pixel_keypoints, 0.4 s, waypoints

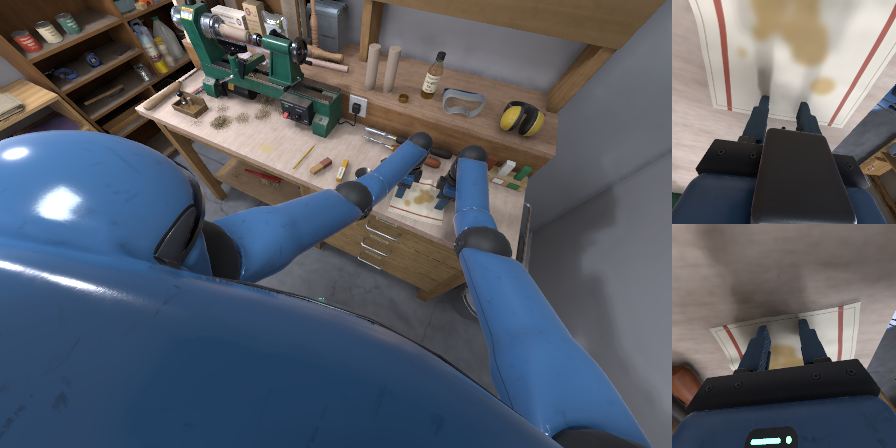R 395 -85 849, 0 48 88, -35 82 -45, 41. L 253 -132 875, 0 48 88, -35 82 -45, 41. Base. Camera 902, 0 -48 -88

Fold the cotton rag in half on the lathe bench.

R617436503604458500601474506 L572417503561455508564442497 B500500500
